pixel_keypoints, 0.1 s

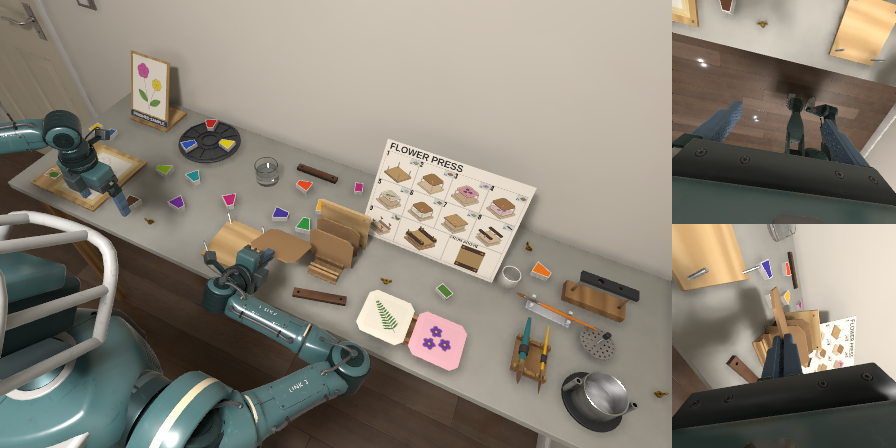R -169 78 1053, 36 -34 87, 23 -87 -44, 3. L -541 -53 978, -4 62 78, 90 36 -24, 110. Base. Camera 1046, 4 -62 -78

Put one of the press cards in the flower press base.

R384580524413543512413537513 L248409500 B500500500
